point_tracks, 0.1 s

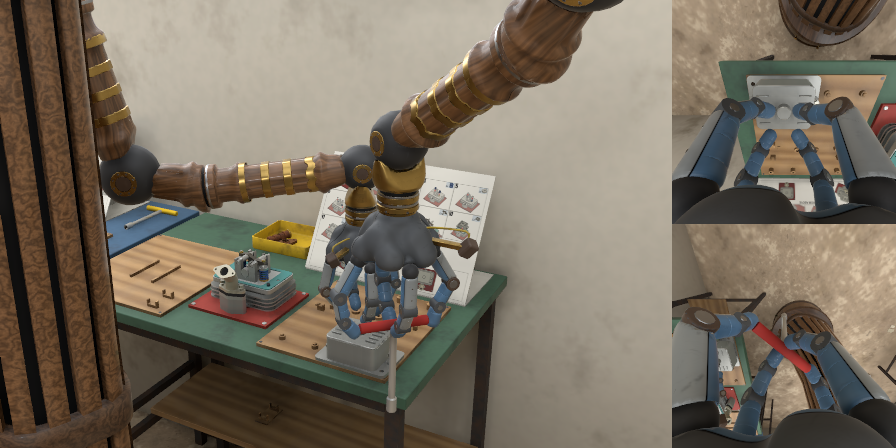R 87 148 1185, 0 93 36, -96 10 -26, 103, tips 0 -61 178, 14 0 178, 0 61 178, -13 0 178. L 47 162 1513, 0 93 36, -96 10 -25, 41, tips 0 31 178, 31 0 179, 0 -30 179, -30 0 179. Base. Camera 807, 0 -93 -36
0: (395.2, 247.8, 1.142)
1: (430.9, 316.1, 1.201)
2: (353.8, 326.9, 1.169)
3: (0.000, -0.061, 0.178)
4: (0.014, 0.000, 0.178)
5: (0.000, 0.061, 0.178)
6: (-0.013, 0.000, 0.178)
10: (360.1, 250.1, 1.469)
11: (344.3, 309.8, 1.505)
12: (374.7, 305.7, 1.520)
13: (0.000, 0.031, 0.178)
14: (0.031, 0.000, 0.179)
15: (0.000, -0.030, 0.179)
16: (-0.030, 0.000, 0.179)
base: (0.000, 0.000, 0.000)

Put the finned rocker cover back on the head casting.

0: (395.3, 247.5, 1.141)
1: (426.4, 316.5, 1.199)
2: (358.5, 325.9, 1.171)
3: (-0.001, -0.031, 0.169)
4: (-0.020, 0.000, 0.152)
5: (0.001, 0.020, 0.164)
6: (0.021, 0.000, 0.153)
10: (359.7, 254.9, 1.473)
11: (343.9, 314.4, 1.508)
12: (374.4, 310.2, 1.524)
15: (0.000, -0.031, 0.179)
